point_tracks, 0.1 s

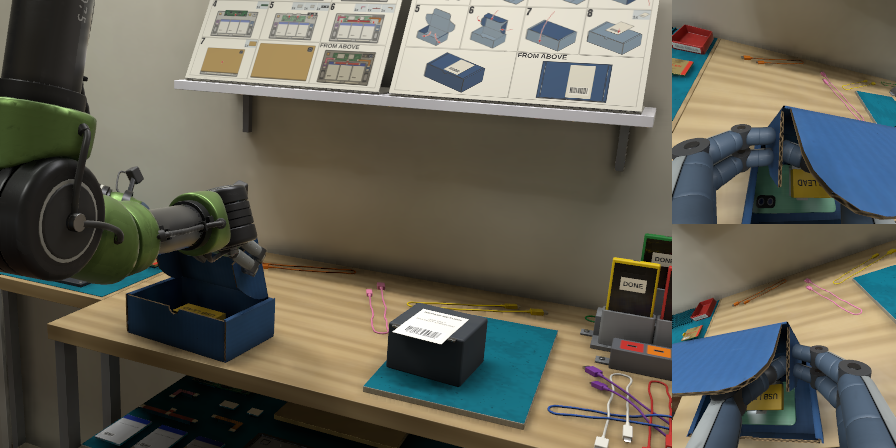R -152 54 1157, 23 38 89, 87 34 -37, 0, tips 0 -1 142, 12 16 145, -12 16 145. L -282 34 1247, 51 43 74, 83 -4 -55, 1, tips 0 2 125, 12 -16 129, -12 -16 129. Base. Camera 1308, 5 -97 -24
0: (210.0, 228.6, 1.050)
1: (234.1, 254.7, 1.161)
2: (244.4, 259.1, 1.153)
3: (0.000, -0.001, 0.142)
4: (0.012, 0.016, 0.145)
5: (-0.012, 0.016, 0.145)
10: (119.2, 211.5, 1.157)
11: (174.9, 242.5, 1.241)
12: (166.0, 242.8, 1.253)
13: (0.000, 0.002, 0.125)
14: (0.012, -0.016, 0.129)
15: (-0.012, -0.016, 0.129)
base: (0.000, 0.000, 0.000)

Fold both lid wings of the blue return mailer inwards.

0: (202.9, 248.9, 1.038)
1: (230.2, 263.5, 1.154)
2: (240.8, 268.0, 1.147)
3: (0.000, 0.007, 0.138)
4: (0.012, 0.006, 0.142)
5: (-0.012, 0.007, 0.142)
10: (110.2, 228.5, 1.147)
11: (170.4, 249.5, 1.234)
12: (162.4, 249.6, 1.246)
13: (0.000, -0.001, 0.122)
14: (0.012, -0.009, 0.127)
15: (-0.012, -0.011, 0.126)
